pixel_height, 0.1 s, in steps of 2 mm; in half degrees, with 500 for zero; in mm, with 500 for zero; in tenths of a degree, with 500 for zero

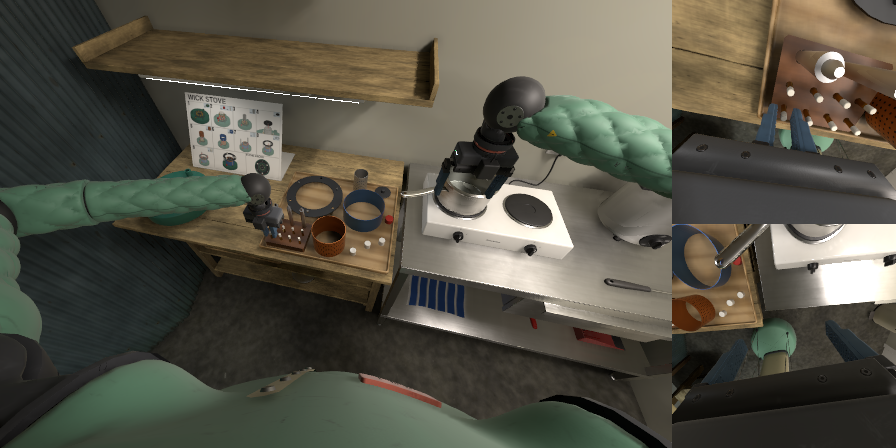R 305 432 424, 0 100 0, 100 0 -9, 110. L -223 700 490, 0 100 0, 97 0 -22, 20. Base. Camera 1556, 0 80 60, 100 0 0

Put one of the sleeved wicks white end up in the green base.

R463190562 L269232428500500500480 B500500500
